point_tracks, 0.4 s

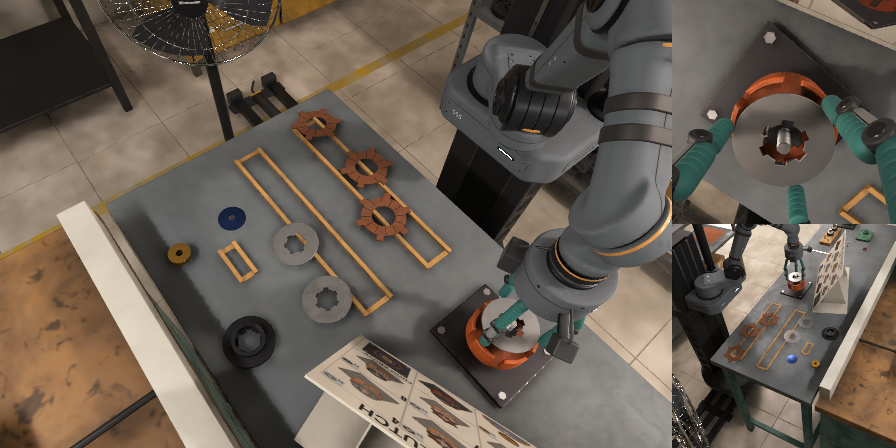R 268 150 684, -3 52 85, -86 42 -28, 87. Base. Camera 752, 3 -52 -85
0: (544.7, 290.4, 0.582)
1: (537.3, 305.3, 0.699)
2: (484.4, 339.0, 0.669)
base: (0.000, 0.000, 0.000)

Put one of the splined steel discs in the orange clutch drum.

0: (537.0, 296.0, 0.599)
1: (529.0, 311.2, 0.715)
2: (481.4, 341.5, 0.687)
